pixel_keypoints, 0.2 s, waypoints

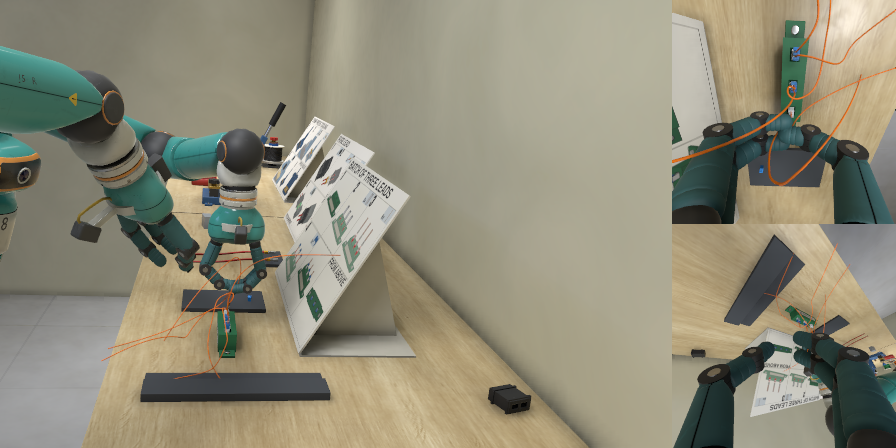R -203 40 829, 20 67 72, -79 -33 52, 20, tips 0 -19 146, 12 18 146, -12 18 147. L -170 113 1099, -9 97 22, -98 -4 -19, 0, tips 0 3 128, 12 0 130, -12 -1 130. Base. Camera 435, 9 -97 -22

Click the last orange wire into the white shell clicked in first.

R298446500350556499327538502t500499500i500501501m500500500 L401506503390610503402610503t500489494i500509494m500509494 B500500500
